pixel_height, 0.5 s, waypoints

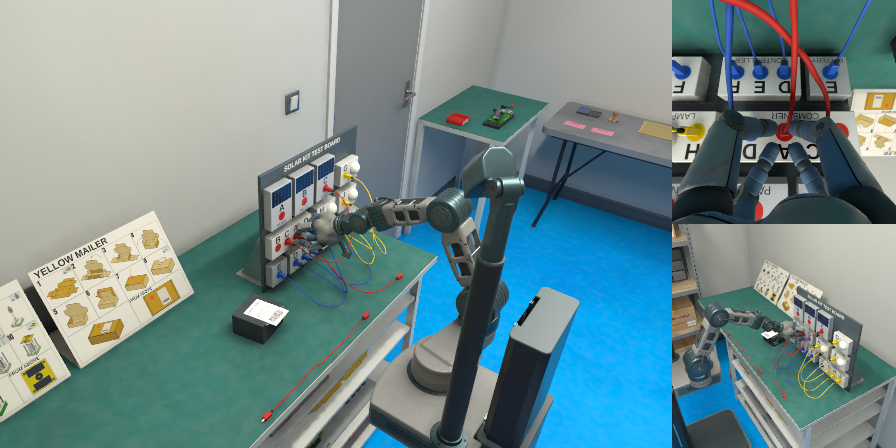R -58 1019 1536, -68 56 48, -73 -59 -35, 28, tips 0 -24 155, 21 0 161, 0 22 156, -22 0 157. Base. Camera 1214, 2 53 85, 100 -4 0

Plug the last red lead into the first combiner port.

R304235195500500500512t500496503i508500497m500509501r492500501 B500500500
